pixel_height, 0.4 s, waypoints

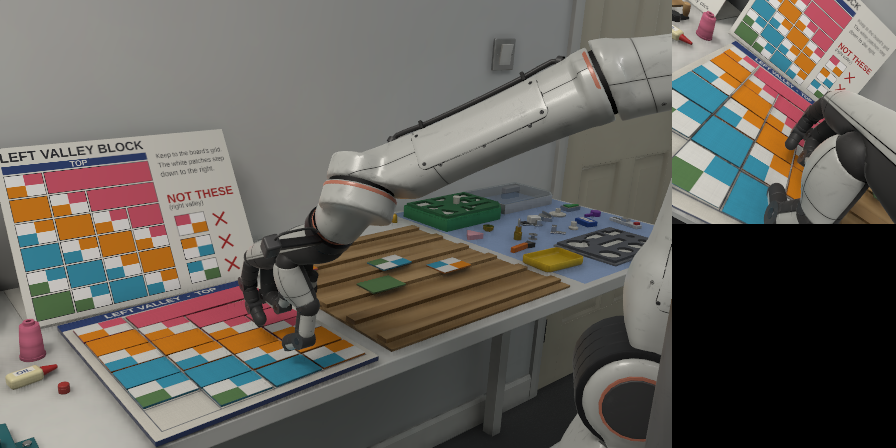R -80 432 855, -6 100 7, -61 -9 79, 33, tips 21 28 161, 22 105 162, 9 61 105, -14 58 91, -30 55 83. Base. Camera 479, 1 30 96, 100 -2 0

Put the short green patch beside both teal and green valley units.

R326297048496503496501t500500500i500500500m500500500r500499503l500501502 B500500500
